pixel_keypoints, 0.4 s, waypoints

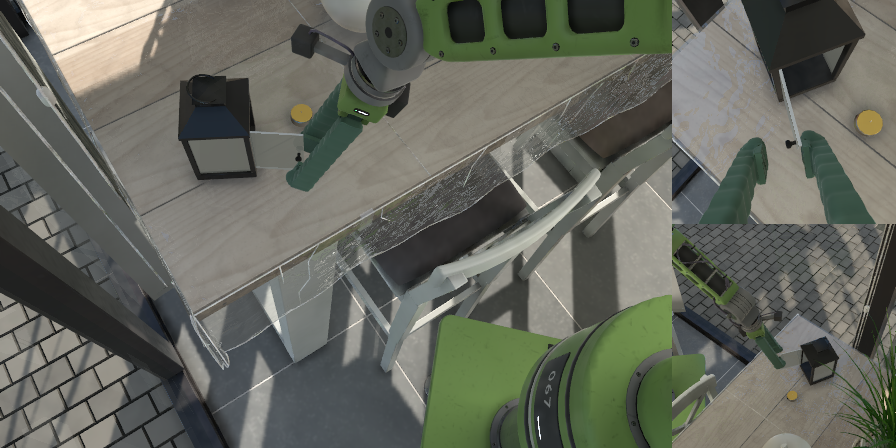R -43 -94 810, -38 31 87, 16 -91 39, 38. Camera 794, 4 -39 -92

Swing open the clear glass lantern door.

R493378481457451487470401487
